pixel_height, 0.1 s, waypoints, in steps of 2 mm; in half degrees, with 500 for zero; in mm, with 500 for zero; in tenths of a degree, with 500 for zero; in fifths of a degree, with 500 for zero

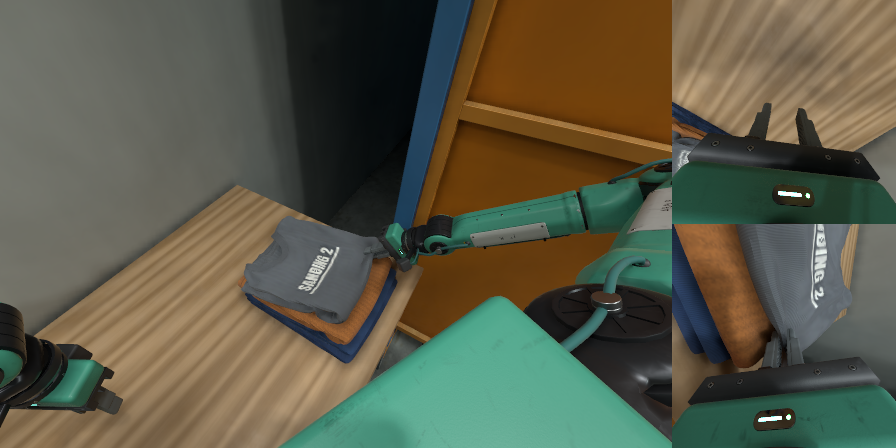R 95 637 505, -69 67 28, -62 -75 24, 9. L -355 503 112, 1 100 0, -100 1 2, 37. Base. Head -32 46. Camera 1521, 0 72 69, 100 0 0

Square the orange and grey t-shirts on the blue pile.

R371252445500503499496 L097403509500501500500 B500499499 E502500
